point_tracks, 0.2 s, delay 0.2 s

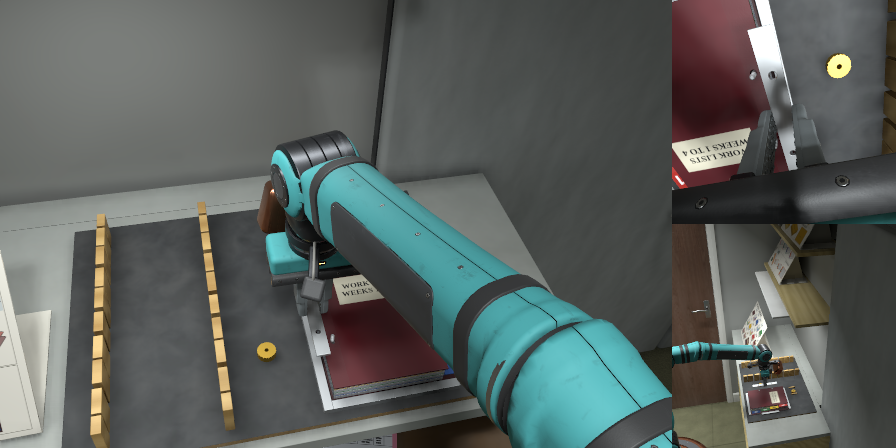R -31 105 867, -5 70 71, -97 12 -19, 17. Base. Camera 1572, 5 -70 -71
0: (313.8, 240.1, 0.782)
1: (325.0, 300.5, 0.870)
2: (297.7, 304.6, 0.863)
base: (0.000, 0.000, 0.000)

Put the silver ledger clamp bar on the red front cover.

0: (327.6, 240.0, 0.788)
1: (331.3, 300.9, 0.875)
2: (316.5, 303.2, 0.871)
